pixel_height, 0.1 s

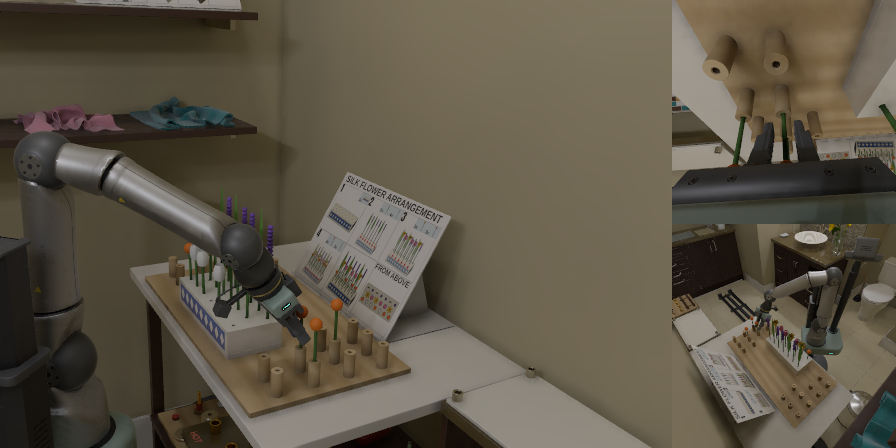R -42 578 1113, 46 85 27, -50 0 86, 24. Camera 670, 1 31 95, 100 -4 0

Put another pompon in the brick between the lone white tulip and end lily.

R298332093500500500476
